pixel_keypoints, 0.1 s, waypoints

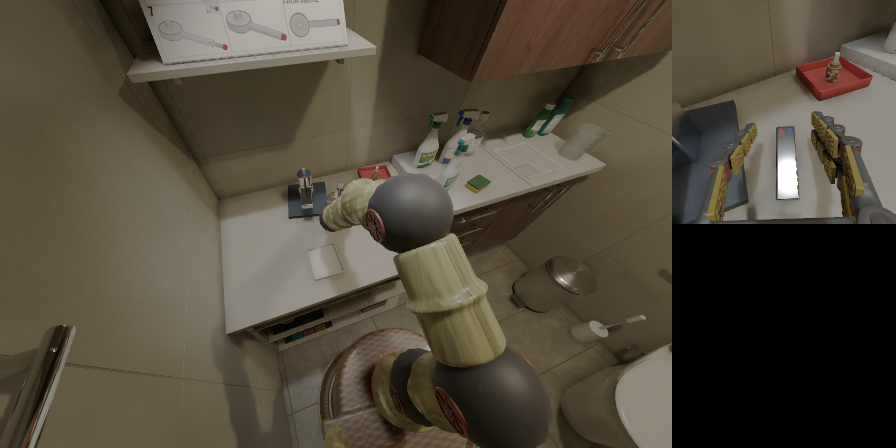R 31 -118 958, 15 -37 92, 98 14 -11, 75. Base. Camera 752, 0 -61 -79

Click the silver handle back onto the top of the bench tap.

R503471529499457524515461527 B500500500
